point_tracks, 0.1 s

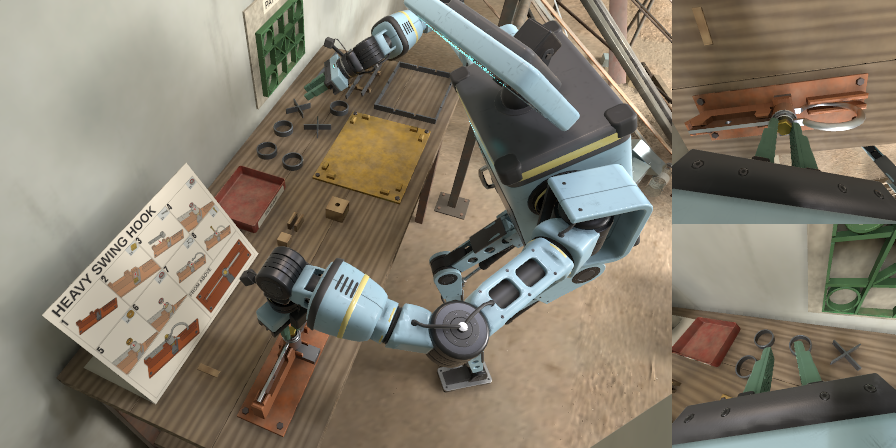R -79 -390 1404, -82 40 41, -5 -77 64, 30. L -94 218 988, 0 64 77, 67 -57 47, 18. Base. Camera 1001, 1 -64 -77
0: (341.7, 68.9, 1.355)
1: (308.3, 95.7, 1.389)
2: (308.0, 85.7, 1.420)
10: (284.7, 298.2, 0.896)
11: (296.0, 322.1, 0.997)
12: (282.8, 334.4, 0.979)
base: (0.000, 0.000, 0.000)

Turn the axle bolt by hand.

0: (341.6, 69.0, 1.355)
1: (308.2, 95.8, 1.389)
2: (307.9, 85.8, 1.420)
10: (284.7, 298.5, 0.895)
11: (294.1, 326.5, 0.991)
12: (284.7, 329.9, 0.986)
